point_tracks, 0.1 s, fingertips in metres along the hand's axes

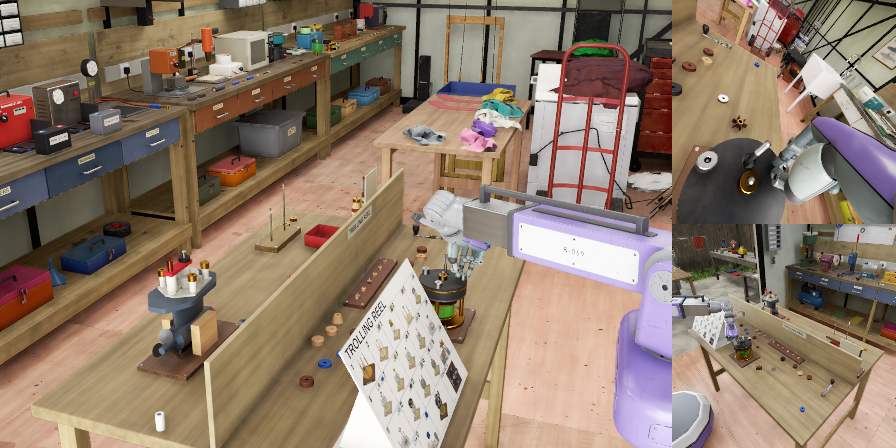R 312 121 1809, -1 93 37, 75 -24 62, 5, tips 17 38 121, 23 53 121, 6 64 124, -8 28 68, -17 30 59. Base. Camera 907, 0 -93 -36
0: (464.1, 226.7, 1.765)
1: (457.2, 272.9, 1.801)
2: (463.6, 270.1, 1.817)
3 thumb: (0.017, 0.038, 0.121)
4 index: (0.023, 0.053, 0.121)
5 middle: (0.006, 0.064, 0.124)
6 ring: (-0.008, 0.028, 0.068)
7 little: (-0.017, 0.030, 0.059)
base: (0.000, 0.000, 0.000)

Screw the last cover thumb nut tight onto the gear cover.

0: (464.8, 226.7, 1.765)
1: (457.8, 271.9, 1.806)
2: (465.5, 271.3, 1.810)
3 thumb: (0.018, 0.041, 0.120)
4 index: (0.023, 0.059, 0.122)
5 middle: (0.006, 0.055, 0.121)
6 ring: (-0.008, 0.028, 0.065)
7 little: (-0.016, 0.031, 0.058)
